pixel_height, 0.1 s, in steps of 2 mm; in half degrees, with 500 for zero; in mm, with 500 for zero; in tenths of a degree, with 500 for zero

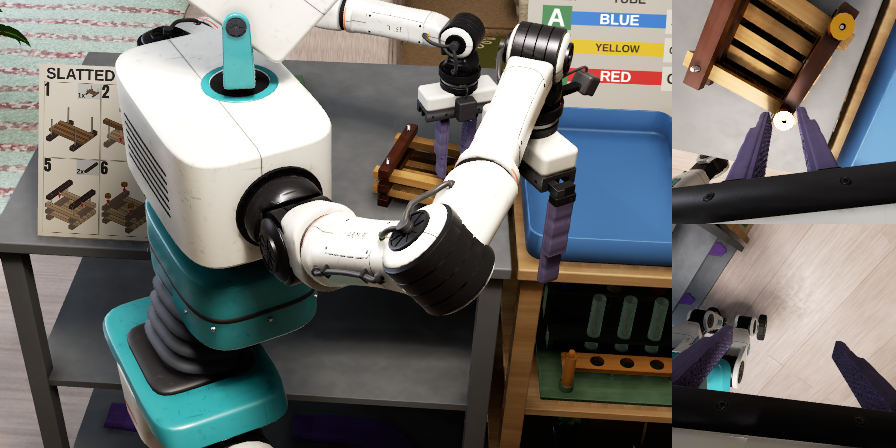R 222 846 1088, 0 100 0, 45 0 -89, 128. L 208 1112 1636, 0 100 0, 95 0 30, 33. Base. Camera 2033, 0 60 80, 100 0 0

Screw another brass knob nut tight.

R514238593 L452167460500500500467 B500500500
